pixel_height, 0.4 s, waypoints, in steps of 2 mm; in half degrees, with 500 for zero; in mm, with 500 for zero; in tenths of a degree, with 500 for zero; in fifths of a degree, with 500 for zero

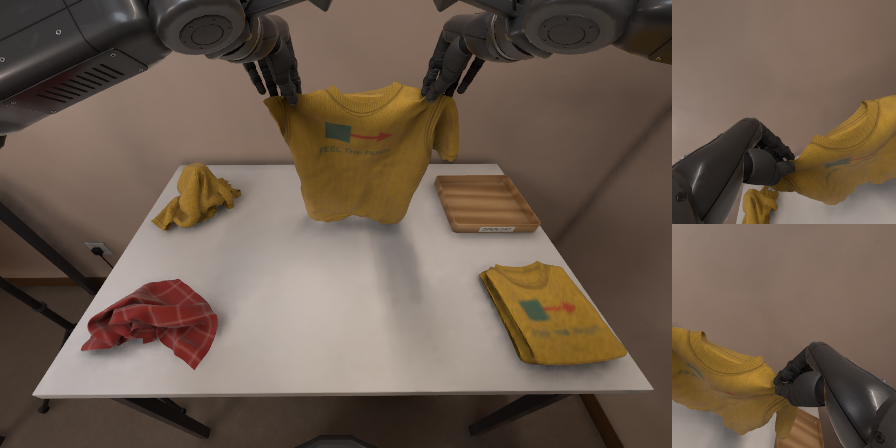R 147 173 448, -18 92 34, 0 -34 94, 0, tips 14 43 125, 22 53 127, 1 51 125, -13 47 121, -28 49 110. L -68 173 446, 17 92 34, 1 34 -94, 0, tips 17 -39 125, 22 -53 127, 4 -50 125, -12 -47 122, -28 -49 109. Base. Head 0 42. Camera 1348, 0 72 69, 100 0 0

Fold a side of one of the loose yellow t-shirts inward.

R429240502480499499500t507541475i496473486m503489494r500500500l500501500 L293245499480500501500t504457475i495527486m501511494r500500500l500500500 B500500500 E499500
